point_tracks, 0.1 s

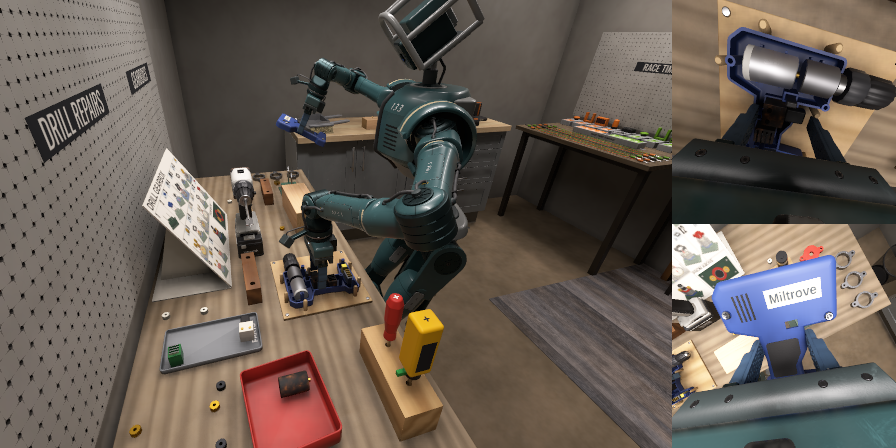R -125 -349 1190, -43 78 44, -1 -50 87, 57. L -48 134 868, -3 86 50, -30 -49 82, 68. Base. Camera 592, 3 -87 -50
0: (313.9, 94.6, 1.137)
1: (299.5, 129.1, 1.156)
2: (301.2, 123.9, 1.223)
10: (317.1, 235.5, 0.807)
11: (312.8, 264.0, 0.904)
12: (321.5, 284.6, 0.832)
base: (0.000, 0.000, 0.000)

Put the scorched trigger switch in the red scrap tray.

0: (313.9, 94.6, 1.136)
1: (299.7, 128.6, 1.160)
2: (301.1, 124.1, 1.219)
10: (317.2, 235.4, 0.807)
11: (314.6, 268.1, 0.888)
12: (319.5, 279.7, 0.848)
